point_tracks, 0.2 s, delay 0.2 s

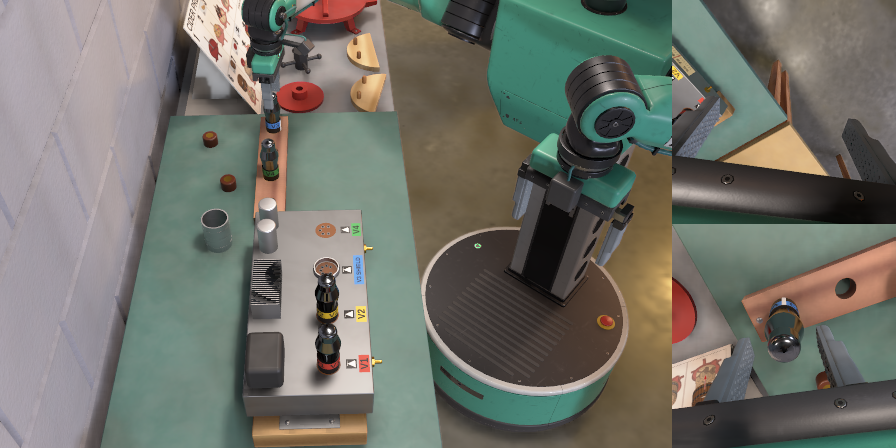R -144 -291 1600, 1 68 73, -16 72 -67, 56. L 288 9 907, 1 68 73, 75 48 -46, 110. Base. Camera 1094, -1 -68 -73
0: (266.4, 47.8, 1.513)
1: (274.6, 83.8, 1.626)
2: (267.1, 104.1, 1.575)
10: (583.2, 159.8, 0.819)
11: (606.8, 255.6, 0.877)
12: (516.1, 205.9, 0.937)
base: (0.000, 0.000, 0.000)

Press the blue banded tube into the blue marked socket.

0: (266.7, 62.9, 1.541)
1: (274.2, 97.2, 1.654)
2: (267.2, 117.6, 1.603)
10: (583.3, 159.8, 0.819)
11: (606.7, 255.6, 0.877)
12: (516.1, 205.8, 0.937)
base: (0.000, 0.000, -0.001)
